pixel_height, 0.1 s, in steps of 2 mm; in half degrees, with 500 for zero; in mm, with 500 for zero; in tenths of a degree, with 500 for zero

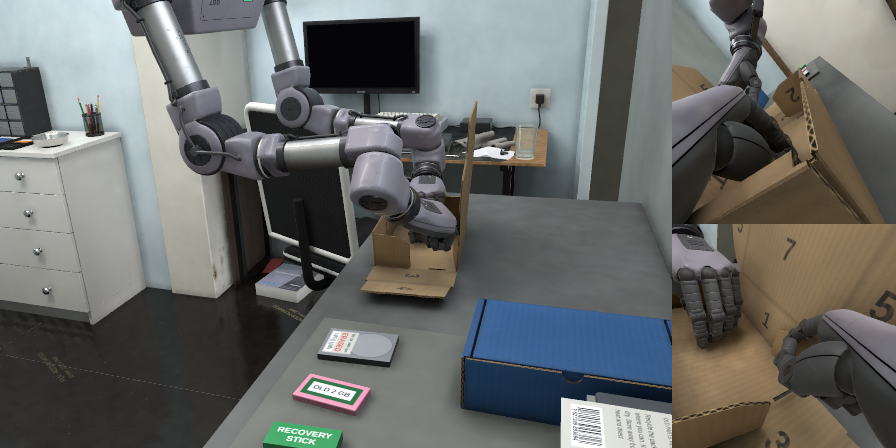R 139 415 977, 0 93 36, 92 -14 36, 0, tips 32 78 94, 26 110 121, 5 40 64, -11 37 59, -27 36 55. L 141 444 1112, -8 88 -47, 18 48 86, 0, tips 15 -51 122, 21 -56 126, 5 -51 124, -11 -51 122, -29 -52 109. Base. Camera 1297, -2 34 94, 100 5 0

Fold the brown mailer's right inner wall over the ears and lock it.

R423249441500500500500i500502499m500500500r500500500l500499500 L413240422501500501500t504477487i498519492m500509497r500500500l500499500 B500500500
